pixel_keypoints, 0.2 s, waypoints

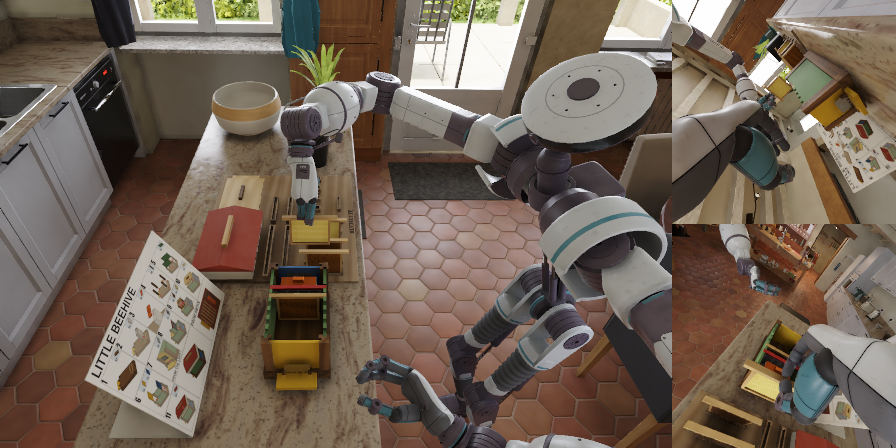R -73 -15 1171, -1 74 67, -3 67 -74, 0, tips 24 43 133, 27 70 136, 9 55 79. L 62 336 883, -97 -19 -18, -1 71 -70, 26, tips 21 -35 153, 29 -81 154, 6 -81 155. Base. Camera 1986, 2 -75 -66

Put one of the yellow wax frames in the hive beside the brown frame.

R467457458468506464468516458t501506497i501495497m500500500 L584754499530762497529726502t500501501i500501500m500500500 B500500500
